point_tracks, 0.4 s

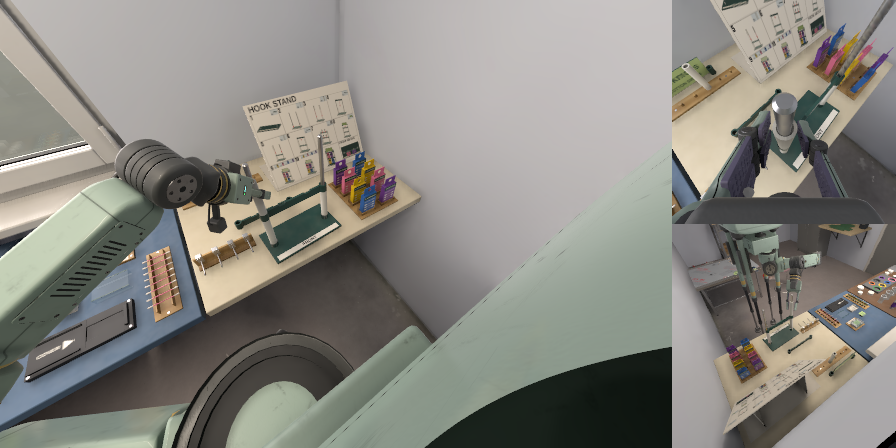R -190 -73 534, 15 -4 99, 98 17 -14, 34. Base. Camera 591, 0 -63 -77
0: (223.1, 186.1, 0.416)
1: (245.0, 190.8, 0.538)
2: (265.8, 194.2, 0.531)
base: (0.000, 0.000, 0.000)

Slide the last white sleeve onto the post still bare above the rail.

0: (217.6, 184.8, 0.401)
1: (241.1, 190.1, 0.523)
2: (262.5, 193.6, 0.516)
